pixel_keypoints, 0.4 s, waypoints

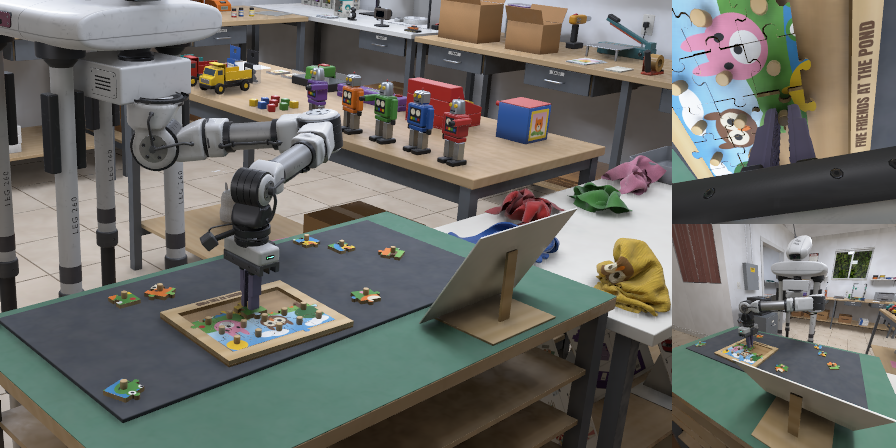R -161 145 1697, -5 94 33, -67 -28 69, 10. Base. Camera 750, 5 -94 -33

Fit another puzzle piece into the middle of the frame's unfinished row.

R415528501417620503410615499
